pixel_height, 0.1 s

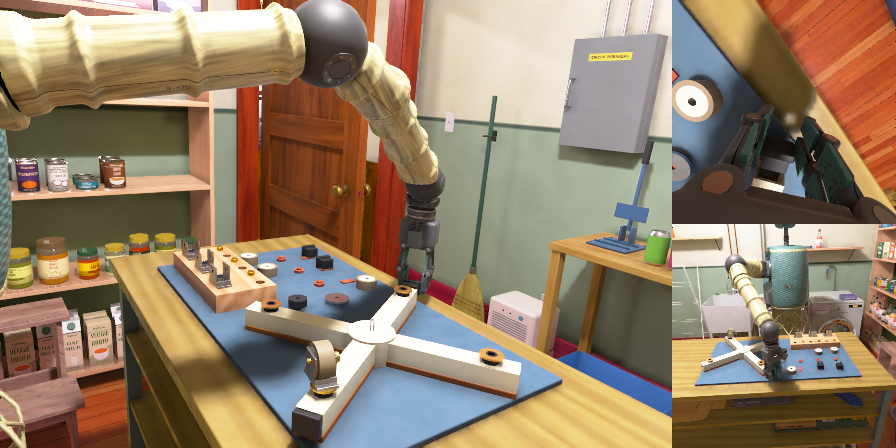R 200 398 1068, -1 100 1, 93 1 -36, 39. Base. Camera 449, 1 25 97, 100 -5 0

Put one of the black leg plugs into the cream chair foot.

R413282047499503501462 B500500500
